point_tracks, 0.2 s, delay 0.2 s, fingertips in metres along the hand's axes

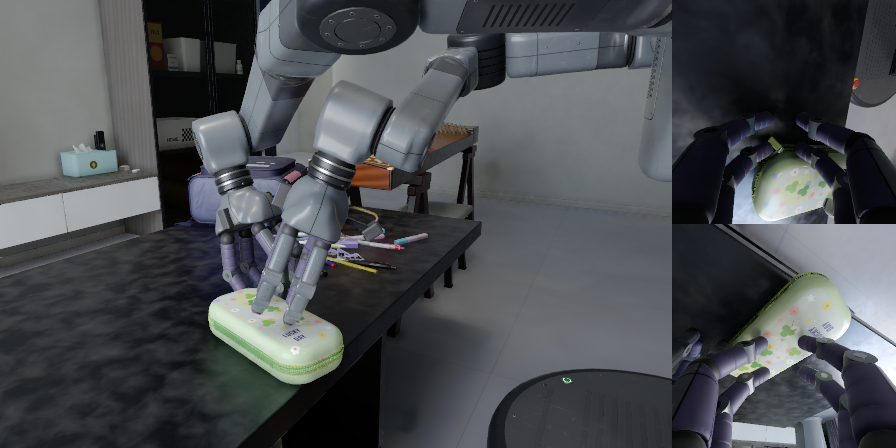R -80 104 670, -39 90 22, 4 25 -97, 37, tips 22 -29 176, 22 27 177, -22 29 176, -22 -29 176. L -104 113 806, 33 94 6, 80 -24 -55, 28, tips 22 24 176, 22 -23 176, -22 -23 176, -22 25 176. Camera 356, 0 -97 -26
0: (309.7, 220.1, 0.644)
1: (278.6, 290.1, 0.698)
2: (275.5, 306.6, 0.643)
3 thumb: (0.022, -0.029, 0.176)
4 index: (0.022, 0.027, 0.177)
5 middle: (-0.022, 0.029, 0.176)
6 ring: (-0.022, -0.029, 0.176)
10: (248.1, 222.6, 0.799)
11: (283.1, 288.4, 0.792)
12: (262.2, 293.1, 0.819)
13 thumb: (0.022, 0.024, 0.176)
14 index: (0.022, -0.023, 0.176)
15 middle: (-0.022, -0.023, 0.176)
16 ring: (-0.022, 0.025, 0.176)

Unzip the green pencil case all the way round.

0: (316.7, 208.8, 0.656)
1: (287.0, 279.2, 0.710)
2: (288.4, 296.1, 0.654)
3 thumb: (0.022, -0.030, 0.176)
4 index: (0.022, 0.029, 0.176)
10: (225.9, 196.2, 0.761)
11: (273.7, 261.2, 0.767)
12: (239.2, 266.2, 0.814)
13 thumb: (0.022, 0.039, 0.176)
14 index: (0.022, -0.040, 0.176)
15 middle: (-0.022, -0.038, 0.176)
16 ring: (-0.022, 0.041, 0.176)
